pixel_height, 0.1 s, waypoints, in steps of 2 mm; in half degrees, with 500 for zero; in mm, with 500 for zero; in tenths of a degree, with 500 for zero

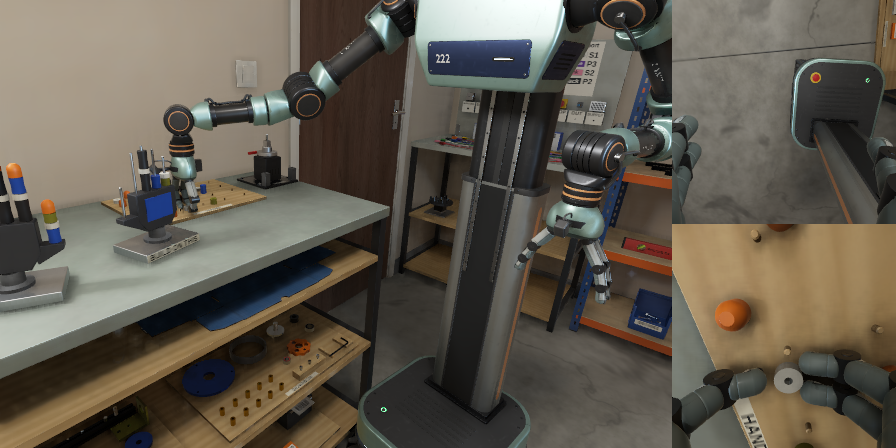R -377 367 1018, 1 100 0, -63 1 78, 22, tips 0 -21 129, 12 18 131, -12 19 131. L 433 349 676, 0 100 0, -66 0 75, 126, tips 0 75 145, 12 -74 147, -12 -74 147. Base. Camera 1226, 1 36 93, 100 -4 0

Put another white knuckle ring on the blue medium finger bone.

R187209429500498500489t500506500i500496500m500495500 L559276438500500500500 B501500500
